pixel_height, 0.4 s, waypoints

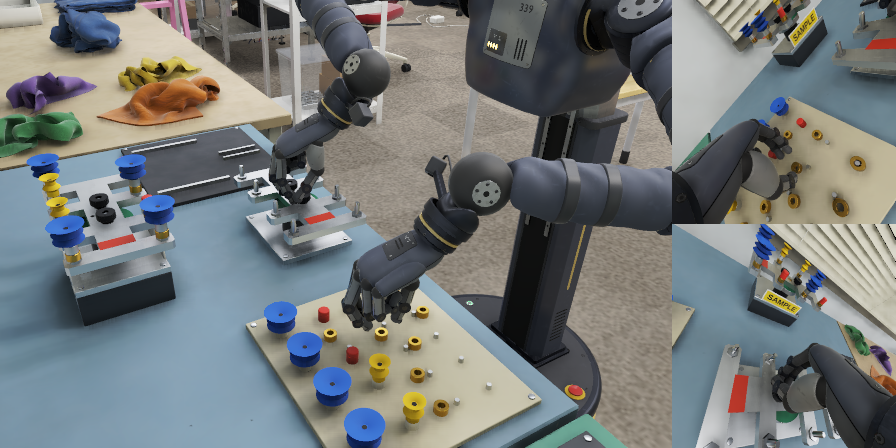R -56 465 857, -1 100 0, -100 -1 -8, 0, tips 29 50 118, 23 57 125, 6 59 125, -10 42 58, -22 41 52. L 64 508 604, 0 100 1, 99 -1 17, 26, tips 15 -26 124, 24 -67 125, 6 -67 125, -10 -40 66, -22 -39 60. Base. Camera 547, 0 52 85, 100 -1 0

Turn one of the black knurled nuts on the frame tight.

R302190085501474500545t482461507i501515500m500513501r500498507l501498507 L382312041500499500499t500500500i500500500m500500500l500500499 B500500500
